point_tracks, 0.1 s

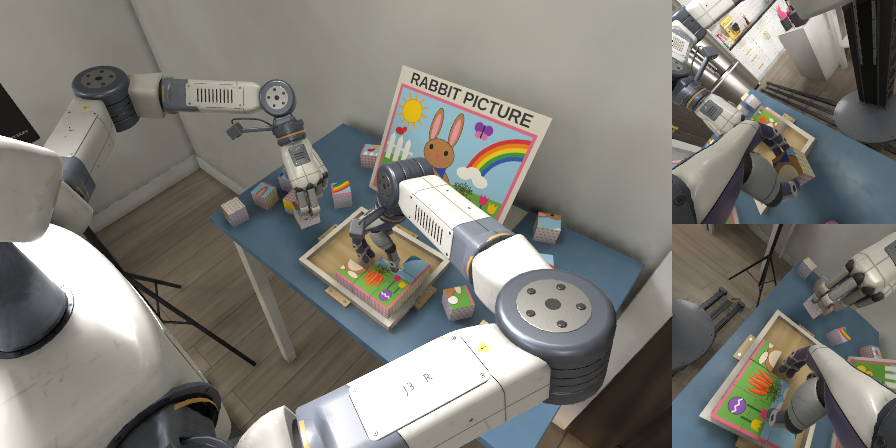R 87 71 826, 29 79 54, -64 -25 72, 54, tips 15 12 124, 24 81 125, 6 81 125, -10 41 66, -22 39 60. L -68 -40 902, 9 67 74, -40 -65 64, 40, tips 15 -19 124, 24 -74 125, 6 -74 125, -10 -42 56, -22 -42 51. Base. Camera 1588, -10 -67 -73
0: (363.4, 209.9, 0.761)
1: (393.3, 265.5, 0.799)
2: (366.0, 253.6, 0.852)
3: (0.015, 0.012, 0.124)
4: (0.024, 0.081, 0.125)
5: (0.006, 0.081, 0.125)
6: (-0.010, 0.041, 0.066)
7: (-0.022, 0.039, 0.060)
10: (294.5, 160.3, 0.814)
11: (298.5, 195.6, 0.922)
12: (308.4, 213.0, 0.883)
13: (0.015, -0.019, 0.124)
14: (0.024, -0.074, 0.125)
15: (0.006, -0.074, 0.125)
16: (-0.010, -0.042, 0.056)
17: (-0.022, -0.042, 0.051)
base: (0.000, 0.000, 0.000)

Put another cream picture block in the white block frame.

0: (368.1, 204.1, 0.750)
1: (397.1, 261.4, 0.787)
2: (369.7, 248.9, 0.841)
5: (0.006, 0.082, 0.125)
7: (-0.021, 0.039, 0.060)
10: (306.2, 164.4, 0.804)
11: (307.4, 203.4, 0.904)
12: (322.0, 213.1, 0.880)
13: (0.017, -0.039, 0.120)
14: (0.023, -0.063, 0.123)
15: (0.006, -0.064, 0.122)
17: (-0.021, -0.042, 0.051)
